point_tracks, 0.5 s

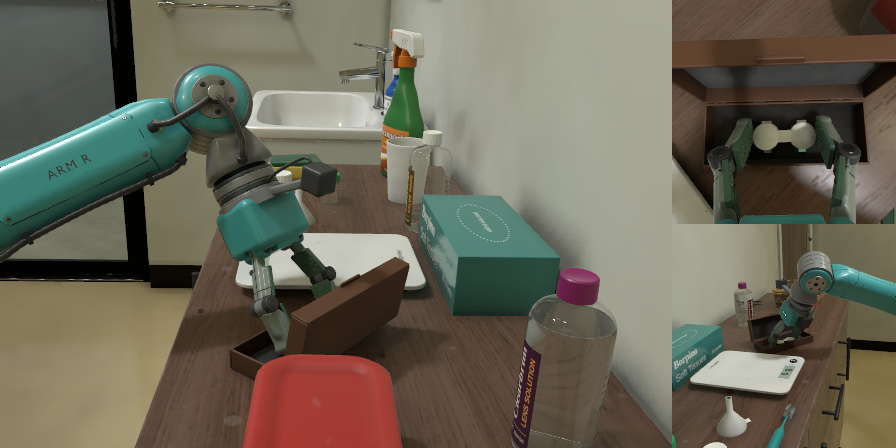R -24 98 632, 43 90 -3, -59 25 -77, 63. Camera 327, 3 -94 -33
0: (257.9, 212.8, 0.636)
1: (335.5, 309.2, 0.663)
2: (282.4, 341.0, 0.600)

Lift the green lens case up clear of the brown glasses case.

0: (256.8, 202.4, 0.633)
1: (332.4, 301.0, 0.657)
2: (284.1, 328.9, 0.600)
